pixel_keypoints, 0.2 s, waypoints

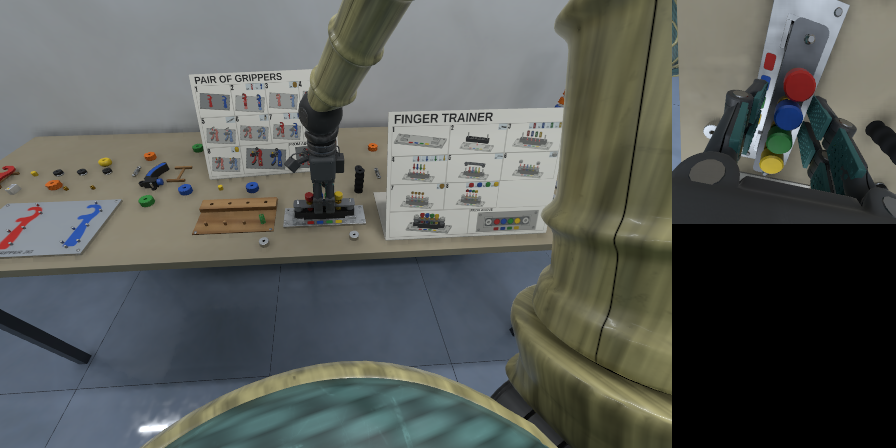R -32 -62 688, -1 69 72, -6 -72 69, 44. Base. Head -17 46. Camera 512, 0 -70 -72

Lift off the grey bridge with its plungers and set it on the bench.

R485404499487472510487455489 B500500500
